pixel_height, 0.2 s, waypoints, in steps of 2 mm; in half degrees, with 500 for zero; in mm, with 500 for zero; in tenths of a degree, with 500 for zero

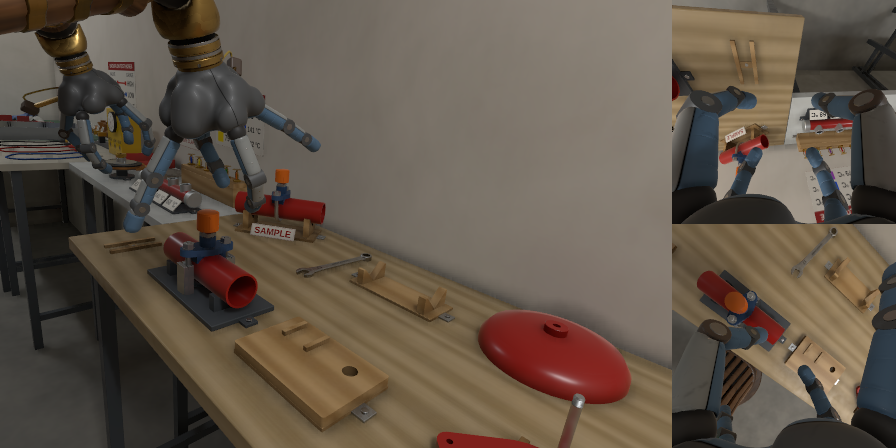R -136 136 589, 18 92 35, 65 16 -75, 70, tips 0 -45 177, 146 0 158, 0 45 178, -146 0 158. L -482 151 924, 18 91 38, -98 19 0, 110, tips 0 65 179, 64 0 179, 0 -65 179, -65 0 178. Base. Camera 1238, 3 29 96, 100 -9 0

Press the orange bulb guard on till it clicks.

R239189552502500498501i500500500m500500500r500500500 L117151543500500500499t500500500i500500500m500500500r500500500 B501500500
